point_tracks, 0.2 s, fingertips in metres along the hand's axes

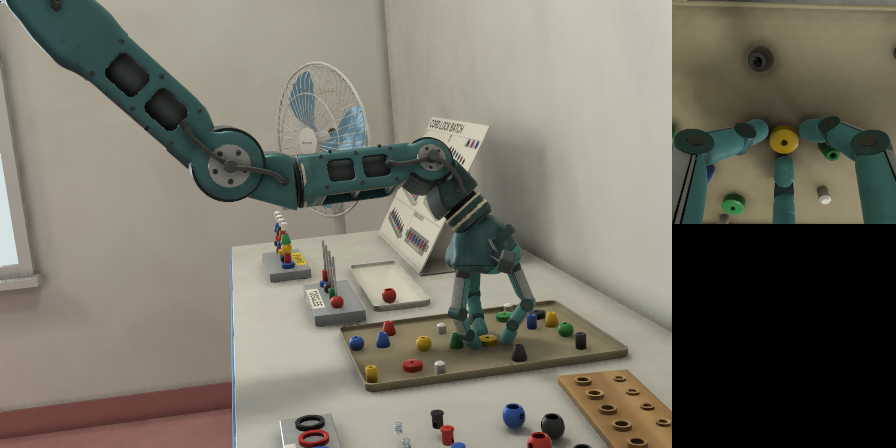R 205 148 1101, 9 98 18, -93 2 37, 34, tips 0 -25 152, 22 12 152, -22 13 152. Base. Camera 1163, -9 -98 -18
0: (481.1, 246.2, 1.079)
1: (506.2, 332.9, 1.091)
2: (466.7, 331.7, 1.111)
3 thumb: (0.000, -0.025, 0.152)
4 index: (0.022, 0.012, 0.152)
5 middle: (-0.022, 0.013, 0.152)
base: (0.000, 0.000, 0.000)

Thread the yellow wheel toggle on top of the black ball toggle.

0: (481.3, 246.8, 1.079)
1: (506.5, 333.6, 1.092)
2: (466.9, 332.3, 1.111)
4 index: (0.021, 0.012, 0.152)
5 middle: (-0.021, 0.013, 0.152)
